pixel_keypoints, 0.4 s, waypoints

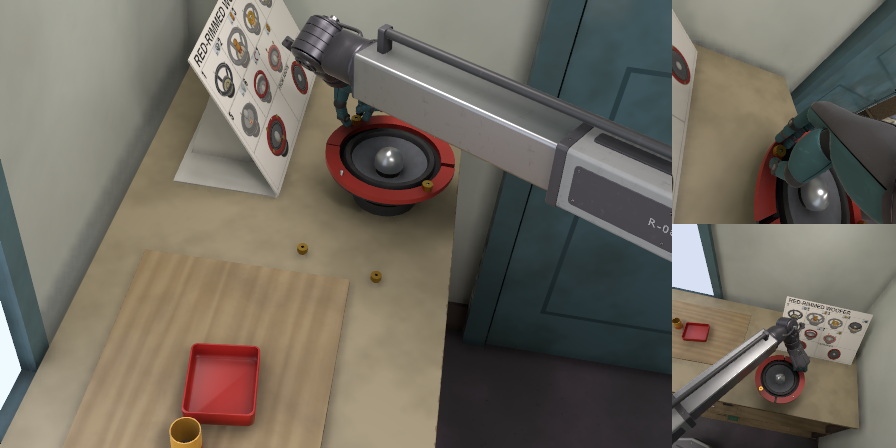R 35 -192 1560, -6 71 70, 75 -43 50, 23, tips 15 29 122, 24 67 123, 7 66 123, -9 32 78, -18 32 70. Base. Camera 1059, 7 -72 -70

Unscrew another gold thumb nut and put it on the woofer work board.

R524253500512343502525334498t500505500i500494499m500496500r500500498l500500501 B500500500
